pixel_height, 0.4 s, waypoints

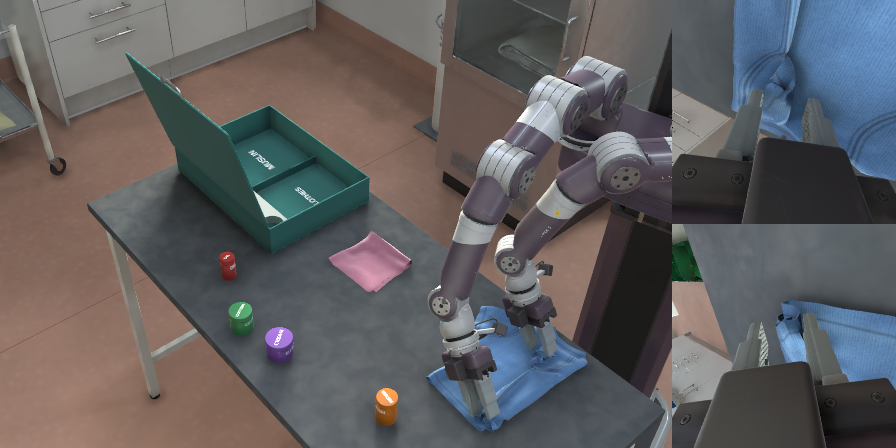R 282 1279 903, 31 76 -58, -52 64 56, 36. L 424 1280 1064, 35 90 -27, -56 44 71, 40. Base. Camera 1317, 0 66 75, 100 0 0

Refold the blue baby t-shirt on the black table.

R470392052514501510500 L527328050515500515503 B500500500
